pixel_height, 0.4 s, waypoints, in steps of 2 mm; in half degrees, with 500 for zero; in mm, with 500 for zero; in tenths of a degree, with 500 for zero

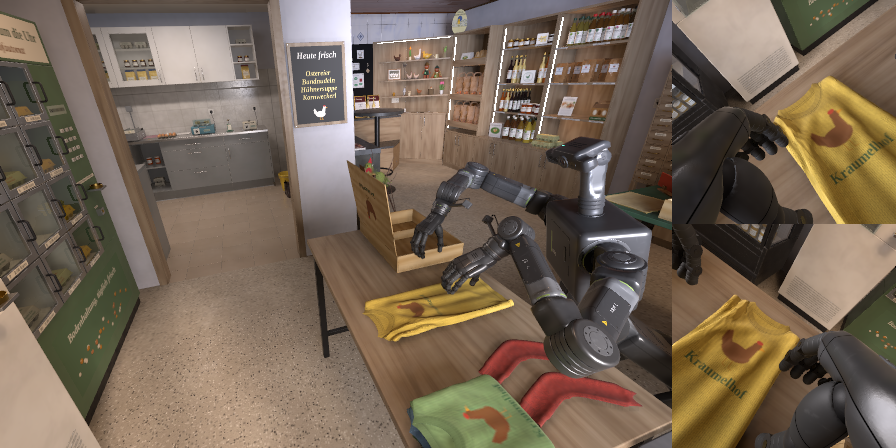R 307 578 979, 5 98 -17, -89 -3 -45, 68, tips 15 5 125, 21 88 126, 4 88 126, -13 88 121, -27 87 110. L 341 581 789, -6 98 18, 99 4 11, 68, tips 15 -5 124, 21 -88 126, 4 -88 125, -13 -89 121, -27 -89 109. Base. Camera 1543, -2 42 91, 100 6 0

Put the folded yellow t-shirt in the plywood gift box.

R426278432499507500501t500500500i500500500m500500500r500500500l499504499 L452303431501492499501t500500500i500500500m500500500r500500500l500500500
